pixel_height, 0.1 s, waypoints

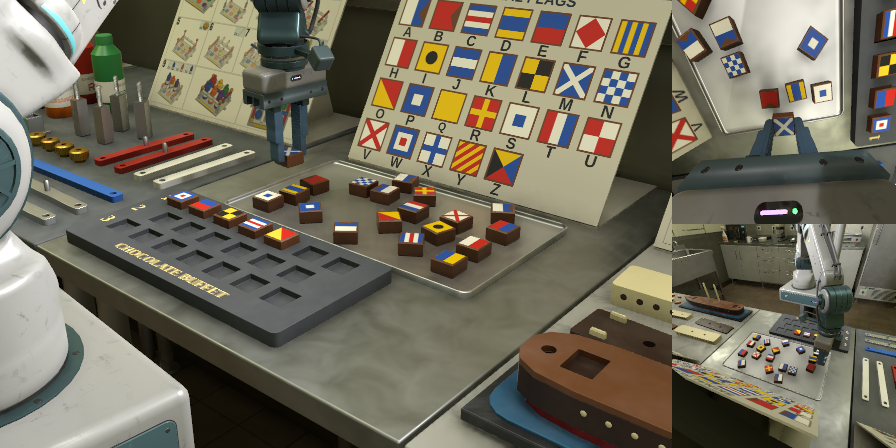R -73 359 1072, 0 100 1, -75 1 -67, 29. Camera 423, -1 41 91, 100 2 0

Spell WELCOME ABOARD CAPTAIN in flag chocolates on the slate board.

R292158074500548501471
